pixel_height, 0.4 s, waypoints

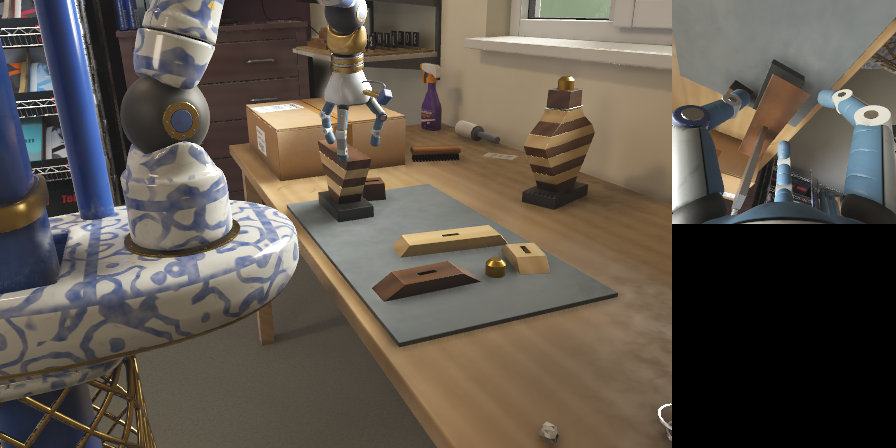R 16 260 1119, 0 98 19, -96 5 -27, 86, tips 0 -51 147, 44 26 147, -44 25 147. Base. Camera 431, -2 36 93, 100 4 0

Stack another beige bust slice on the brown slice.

R380152165495570503501t500500500i500500500m500500500 B500500500
